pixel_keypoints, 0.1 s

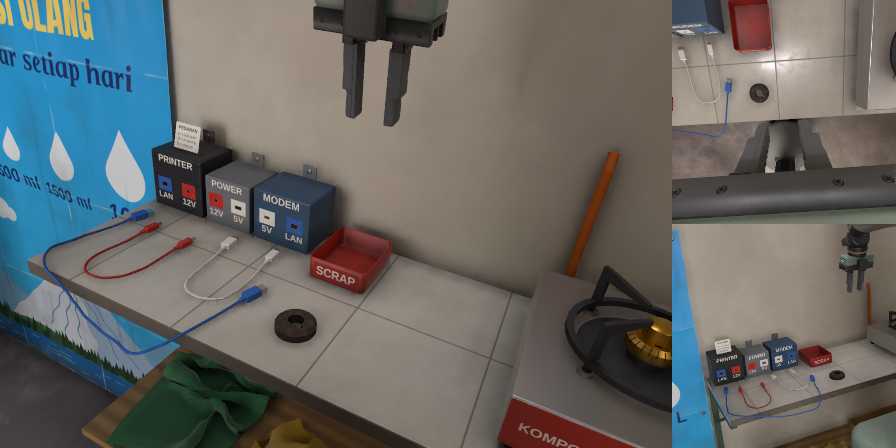R 37 -117 492, -2 80 59, 90 28 -34, 30. Camera 464, 8 -87 -48

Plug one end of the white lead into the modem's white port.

R503176577483341577525355582
